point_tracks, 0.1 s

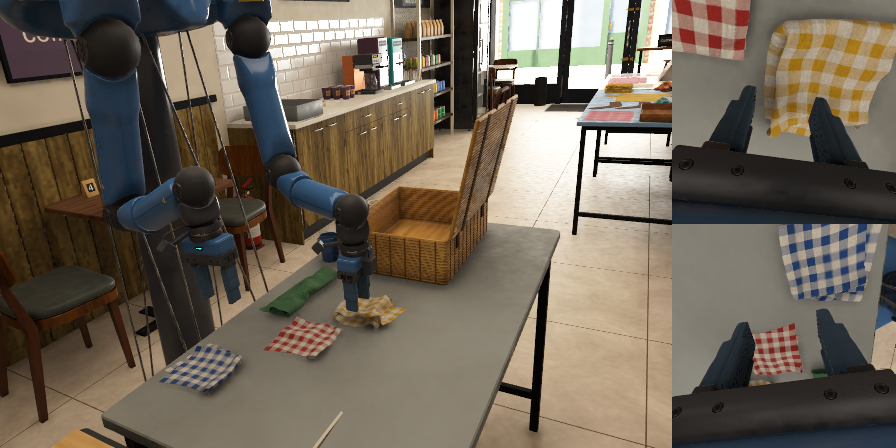R -231 140 1028, 15 94 30, -85 -3 52, 61. L 52 179 1217, 8 93 36, 46 -35 81, 53. Base. Camera 1451, -7 -94 -34
0: (205.8, 236.7, 0.992)
1: (234.7, 294.9, 1.007)
2: (204.8, 291.0, 1.049)
10: (353.7, 252.3, 1.174)
11: (363.5, 291.5, 1.246)
12: (350.3, 305.9, 1.187)
base: (0.000, 0.000, 0.000)

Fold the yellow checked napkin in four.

10: (353.5, 261.1, 1.179)
11: (363.1, 299.1, 1.252)
12: (351.2, 314.1, 1.194)
